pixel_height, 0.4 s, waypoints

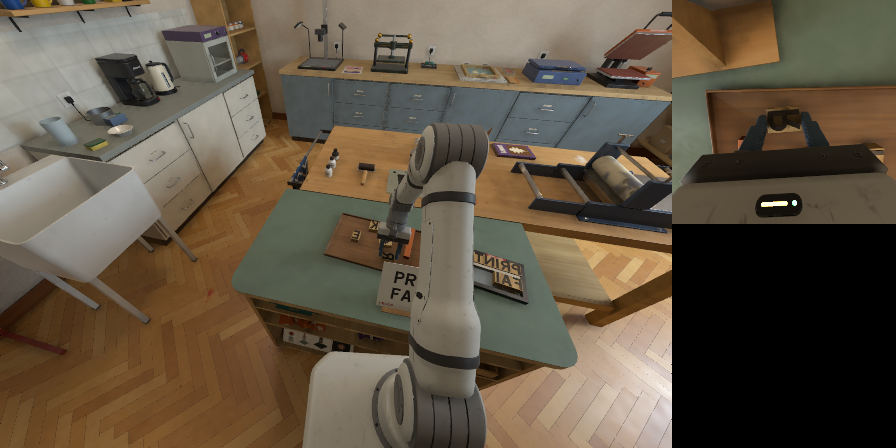R 199 717 522, -7 96 -27, -96 0 26, 49. Base. Camera 769, 0 73 69, 100 0 0

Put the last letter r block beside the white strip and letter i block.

R399251078500483500492 B500500500
